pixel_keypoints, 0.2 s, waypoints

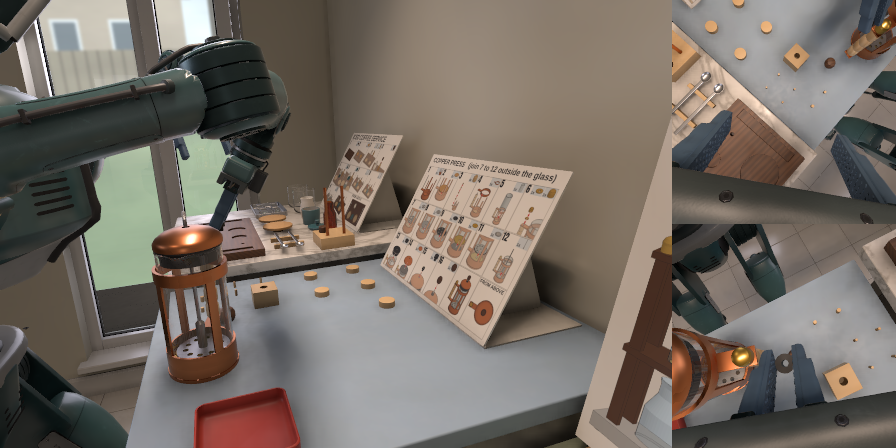R -210 -8 769, -46 87 20, -4 -25 97, 17. L -291 -164 968, 36 93 -6, -68 22 -70, 98. Base. Camera 367, -6 -97 -24

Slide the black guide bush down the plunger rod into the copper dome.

R413381431381480435386473431 L353317500 B500500500
